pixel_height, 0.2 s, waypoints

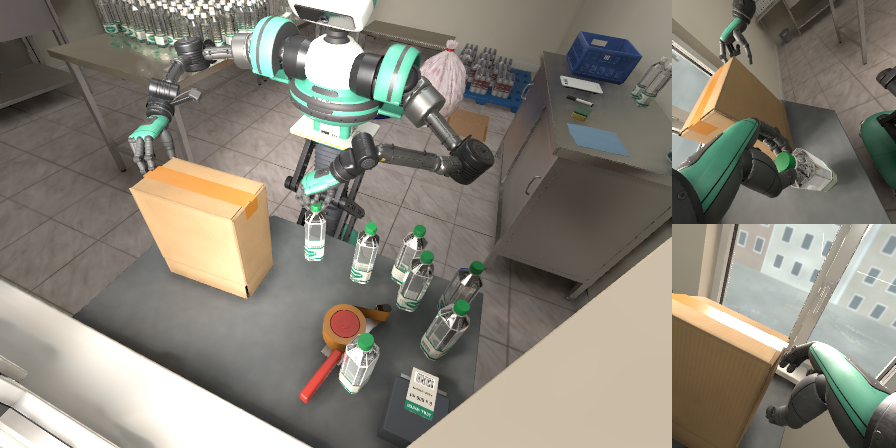R -399 518 663, 20 86 -46, -24 -41 -88, 60, tips 15 9 124, 24 84 126, 6 84 125, -10 40 66, -22 39 60. L -6 576 629, 0 100 0, 99 0 -15, 21, tips 15 -28 124, 23 -63 125, 5 -65 125, -9 -40 60, -21 -40 55. Base. Camera 792, 6 72 70, 100 -8 0

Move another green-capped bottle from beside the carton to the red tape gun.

R162168274500500500501t500500500i501500500m500500500r500500500l500500500 L316198242500500500485t502475491i498513495m501512495r500499497l500500498 B500500500
